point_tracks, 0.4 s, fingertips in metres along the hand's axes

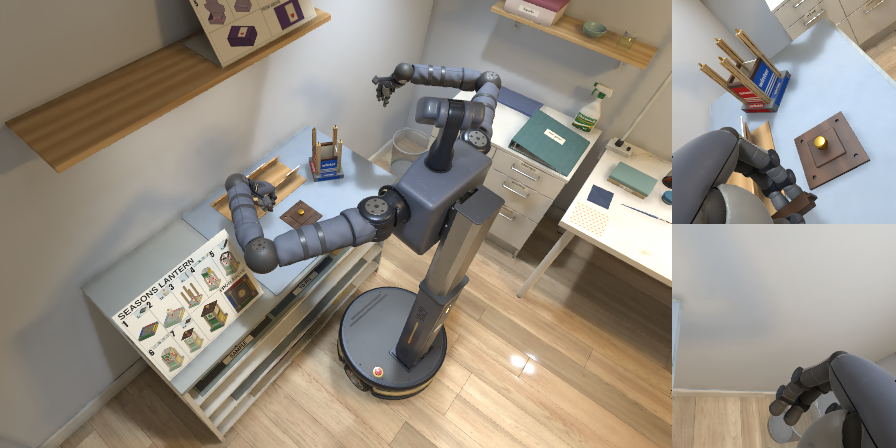R 197 -515 1786, -4 61 79, -30 -76 57, 26, tips 15 26 124, 24 67 125, 6 68 125, -10 40 66, -21 39 59. L -247 -64 1533, -4 61 79, -55 65 -53, 7, tips 15 -35 124, 24 -58 125, 7 -57 126, -11 -43 56, -22 -41 51. Base. Camera 1415, 4 -61 -79
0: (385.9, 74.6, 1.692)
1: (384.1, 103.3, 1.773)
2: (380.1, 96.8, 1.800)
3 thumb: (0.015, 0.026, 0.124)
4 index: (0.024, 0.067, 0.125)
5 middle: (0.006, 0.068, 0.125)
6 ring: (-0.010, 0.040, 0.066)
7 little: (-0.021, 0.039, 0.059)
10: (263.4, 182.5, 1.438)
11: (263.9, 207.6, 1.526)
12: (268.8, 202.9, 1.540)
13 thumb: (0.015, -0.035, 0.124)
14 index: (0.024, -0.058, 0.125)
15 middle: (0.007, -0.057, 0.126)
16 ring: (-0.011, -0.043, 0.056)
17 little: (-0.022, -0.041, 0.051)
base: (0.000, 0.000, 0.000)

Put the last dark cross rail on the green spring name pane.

0: (385.6, 74.7, 1.688)
1: (383.8, 103.4, 1.770)
2: (379.8, 96.9, 1.796)
5 middle: (0.006, 0.067, 0.125)
6 ring: (-0.010, 0.041, 0.066)
10: (263.4, 183.1, 1.435)
11: (264.6, 207.6, 1.525)
12: (268.1, 204.1, 1.535)
13 thumb: (0.017, -0.050, 0.119)
14 index: (0.023, -0.051, 0.123)
15 middle: (0.006, -0.048, 0.122)
16 ring: (-0.011, -0.043, 0.055)
base: (0.012, 0.000, -0.062)
